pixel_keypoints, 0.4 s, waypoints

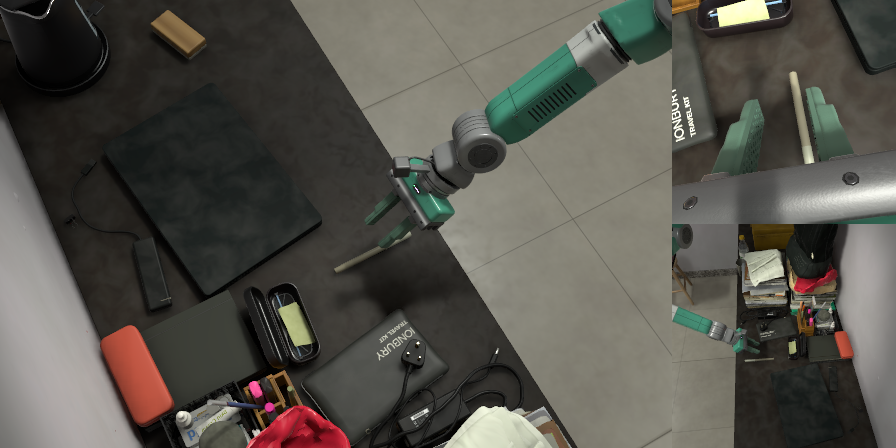R 72 10 1306, -63 60 49, -47 -80 37, 35. Base. Camera 2050, -1 -42 -91

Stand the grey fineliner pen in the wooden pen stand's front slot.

R610425515566513512551473512 B500500500
